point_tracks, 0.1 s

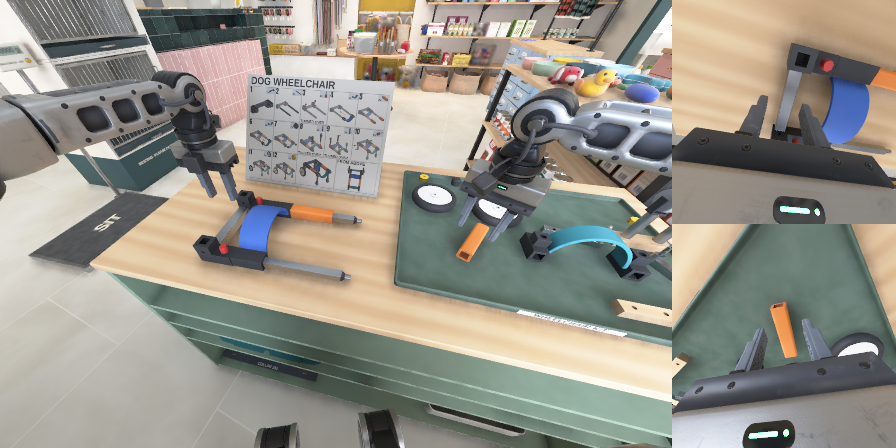R 282 5 457, 0 72 69, -74 -47 49, 50. L -264 -72 534, 0 72 69, 98 14 -16, 44. Base. Head -7 43. Camera 406, 0 -73 -69
0: (508.7, 172.8, 0.374)
1: (496.2, 234.2, 0.440)
2: (459.6, 217.6, 0.474)
10: (200.2, 142.1, 0.452)
11: (233.9, 193.8, 0.529)
12: (209.0, 190.4, 0.539)
base: (0.000, 0.000, 0.000)
head: (-0.120, 0.757)

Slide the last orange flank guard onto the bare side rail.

0: (505.8, 182.5, 0.391)
1: (494.3, 240.4, 0.456)
2: (459.1, 224.0, 0.491)
10: (200.3, 142.1, 0.452)
11: (234.0, 193.8, 0.529)
12: (208.8, 190.4, 0.539)
